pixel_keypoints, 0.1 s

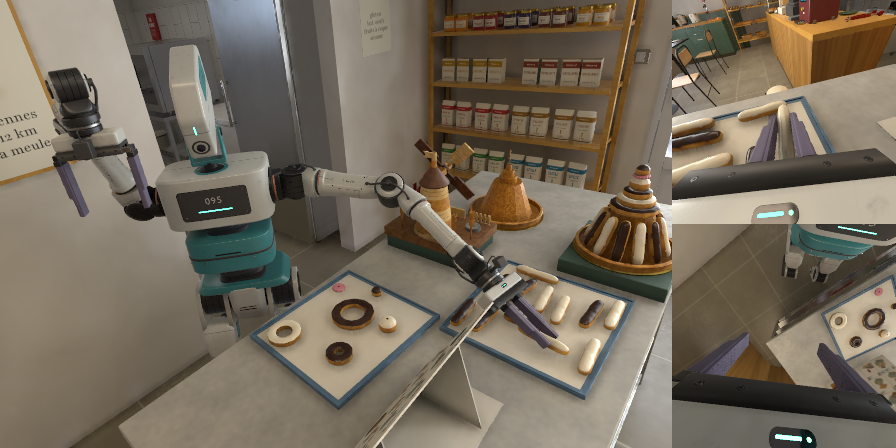R -491 -41 946, 11 88 47, 99 -14 4, 128. L 501 271 1009, 59 69 -42, -78 37 -51, 24. Base. Camera 822, -11 -88 -47

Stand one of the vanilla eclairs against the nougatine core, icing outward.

R260395500 L668590474702654475711642472 B500500500
